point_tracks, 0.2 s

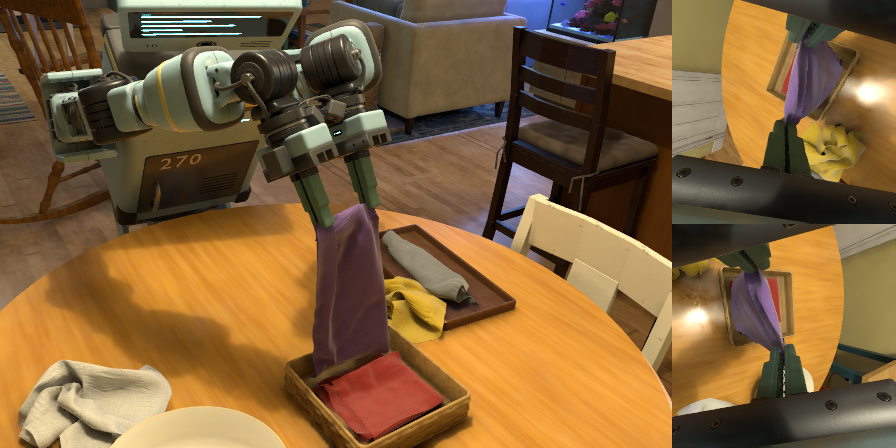R -19 -6 913, 37 92 12, 63 -16 -76, 4. L 49 -36 981, 28 96 5, -63 15 76, 2. Base. Camera 717, 5 -88 -47
0: (288.4, 136.8, 0.899)
1: (316.1, 219.7, 0.922)
2: (326.8, 216.9, 0.904)
10: (345.7, 120.7, 0.975)
11: (363.5, 200.3, 0.989)
12: (373.4, 197.7, 0.972)
base: (0.000, 0.000, 0.000)

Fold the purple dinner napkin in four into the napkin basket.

0: (288.4, 136.8, 0.899)
1: (316.1, 219.7, 0.922)
2: (326.7, 216.9, 0.904)
10: (345.8, 120.6, 0.975)
11: (363.3, 200.2, 0.989)
12: (373.8, 197.5, 0.972)
